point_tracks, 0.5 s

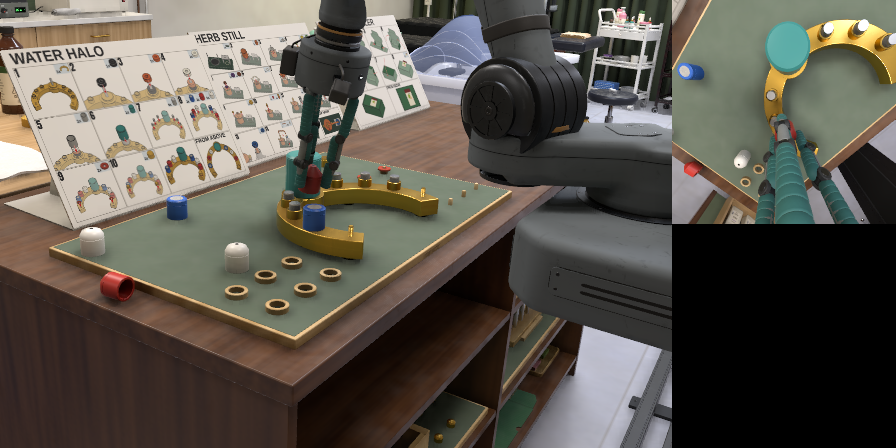R -37 -73 1077, -19 88 44, 63 -23 74, 31. Base. Camera 426, 4 -94 -35
0: (325.4, 98.0, 1.024)
1: (299.0, 177.4, 1.058)
2: (321.3, 171.1, 1.096)
base: (0.000, 0.000, 0.000)

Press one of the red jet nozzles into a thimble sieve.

0: (316.5, 108.6, 1.023)
1: (290.0, 186.7, 1.059)
2: (307.5, 179.9, 1.095)
